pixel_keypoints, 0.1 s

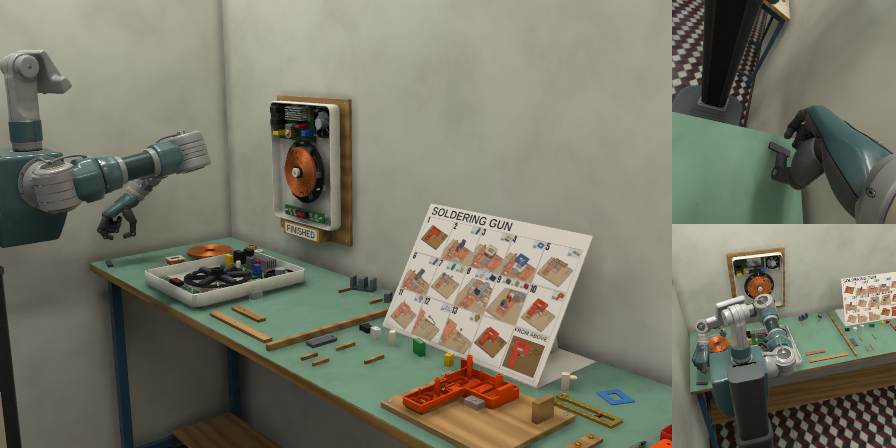R -632 47 2198, 1 98 21, -95 8 -31, 13, tips 17 27 106, 18 67 108, 6 43 74, -10 40 66, -22 39 60. Base. Camera 605, -1 -98 -22

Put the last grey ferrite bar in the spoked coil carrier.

R272468513283526515268528513t500500500i500500500m500500500r500500500l500500500 B500500500
